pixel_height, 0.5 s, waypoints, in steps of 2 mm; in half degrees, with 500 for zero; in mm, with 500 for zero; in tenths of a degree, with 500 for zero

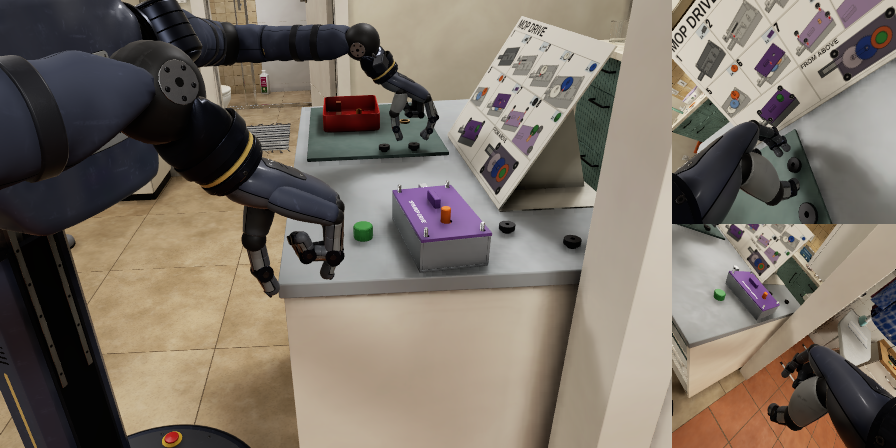R -47 280 449, 0 100 0, 90 0 43, 27, tips 15 17 124, 15 75 125, 6 43 74, -10 41 66, -21 39 59. L 151 360 1137, 0 100 0, -99 0 -12, 40, tips 15 -19 124, 24 -74 125, 6 -74 125, -10 -40 66, -21 -39 59. Base. Camera 1286, -2 45 89, 100 4 0

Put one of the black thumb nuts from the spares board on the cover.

R299274503500500500499t500500500i500500500m500500500l501499499 L412137458500500500490t500495500i500505500m500505500r500500499l501500500 B500500500
